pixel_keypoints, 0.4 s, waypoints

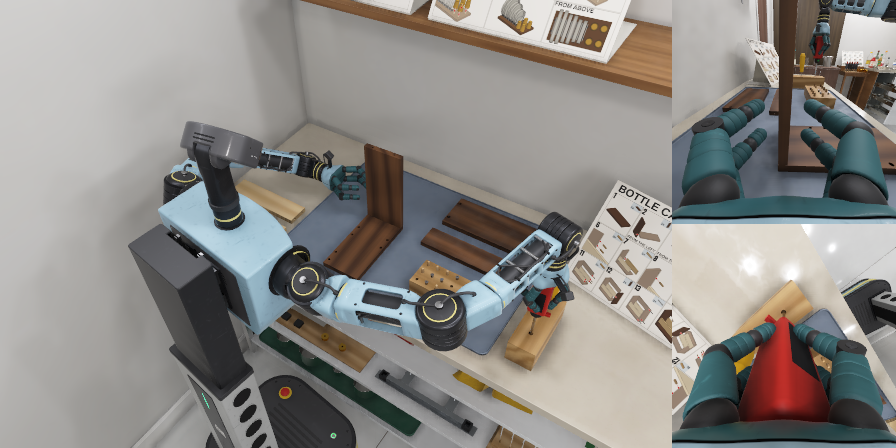R 464 173 1319, 7 70 71, -97 21 -11, 16, tips 21 -15 128, 19 17 129, -19 17 129, -19 -17 129. L 76 -113 1768, 81 35 -47, -58 59 -56, 40, tips 19 28 131, 19 -28 131, -19 -28 130, -19 28 131. Base. Camera 1291, -8 -70 -71

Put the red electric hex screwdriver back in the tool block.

R708575518704623516695625517t497528484i500456465m500456466r500543466 L492425500517453499530434502t500500500i500500500m500500500r500500500 B500500500
